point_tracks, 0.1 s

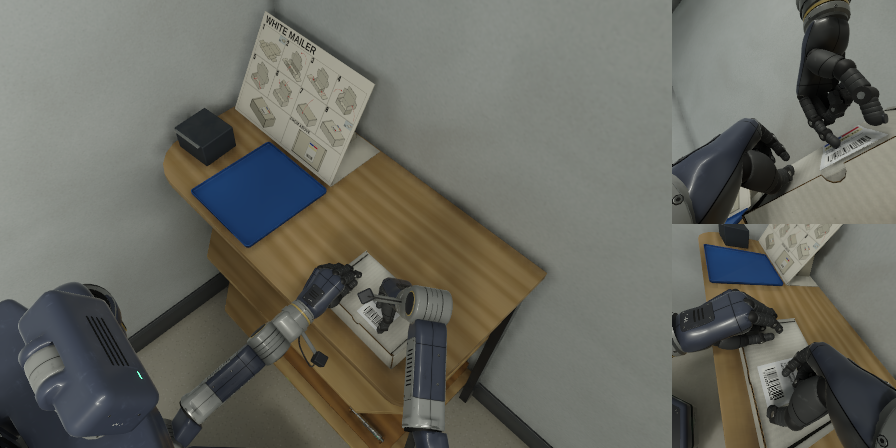R 94 193 1206, -26 66 71, 2 -73 69, 30, tips 15 15 125, 15 76 125, 6 44 74, -10 41 66, -21 39 60. L 42 125 1259, 62 -16 77, -35 82 46, 0, tips 15 -38 124, 15 -60 126, 7 -43 74, -10 -40 66, -21 -39 60. Base. Camera 2019, 0 -60 -80
0: (398.4, 281.0, 1.122)
1: (379.9, 324.2, 1.189)
2: (379.0, 304.4, 1.224)
3: (0.015, 0.015, 0.125)
4: (0.015, 0.076, 0.125)
5: (0.006, 0.044, 0.074)
6: (-0.010, 0.041, 0.066)
7: (-0.021, 0.039, 0.060)
10: (319.2, 293.4, 1.166)
11: (352.1, 282.8, 1.263)
12: (355.4, 275.9, 1.254)
13: (0.015, -0.038, 0.124)
14: (0.015, -0.060, 0.126)
15: (0.007, -0.043, 0.074)
16: (-0.010, -0.040, 0.066)
17: (-0.021, -0.039, 0.060)
base: (0.000, 0.000, 0.000)

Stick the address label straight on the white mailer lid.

0: (388.0, 286.5, 1.121)
1: (369.9, 330.3, 1.187)
2: (369.2, 310.9, 1.221)
3: (0.015, 0.016, 0.125)
4: (0.015, 0.075, 0.125)
5: (0.006, 0.044, 0.073)
6: (-0.010, 0.041, 0.065)
7: (-0.021, 0.039, 0.059)
10: (320.6, 293.7, 1.174)
11: (350.9, 287.2, 1.276)
12: (358.0, 272.6, 1.257)
13: (0.014, -0.014, 0.127)
16: (-0.010, -0.040, 0.065)
base: (0.000, 0.000, 0.001)
